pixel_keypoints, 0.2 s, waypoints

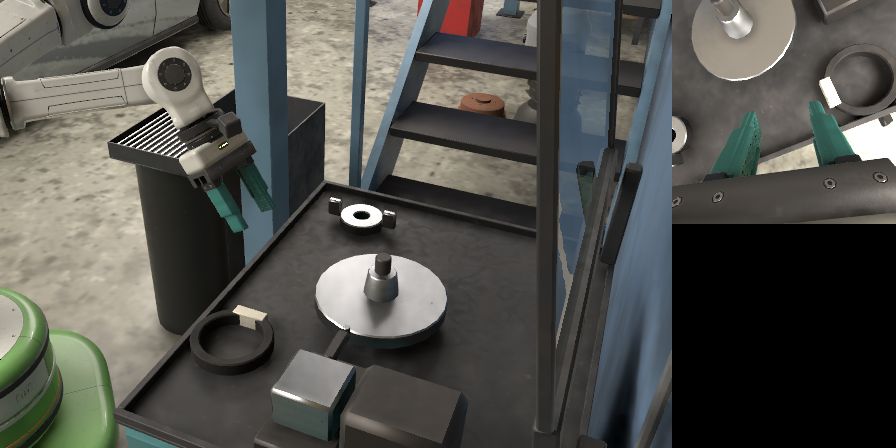R -125 -16 1040, 47 85 25, -59 51 -62, 50. Camera 1515, 2 -84 -55

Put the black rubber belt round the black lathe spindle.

R353410488415493485387530479
